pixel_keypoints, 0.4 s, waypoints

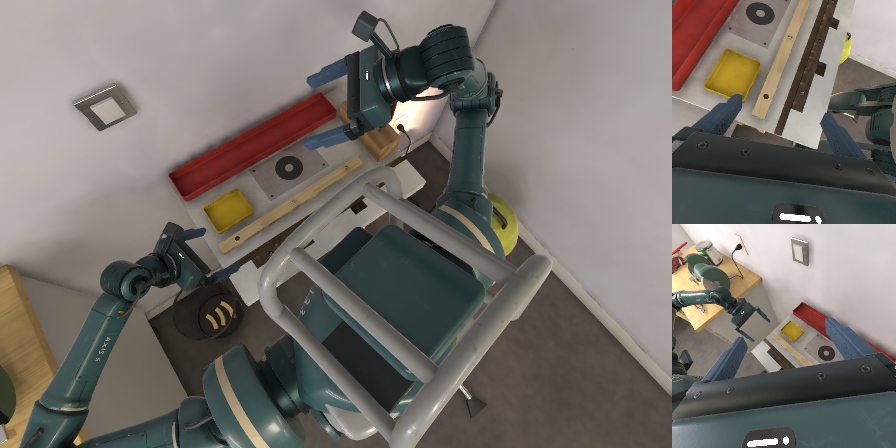R -35 -181 556, -85 17 49, 2 -94 35, 110. L -268 59 784, 45 -19 87, 72 65 -23, 110. Base. Camera 884, 4 -36 -93

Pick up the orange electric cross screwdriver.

R546289500 L342565537404575534370516533 B500500500
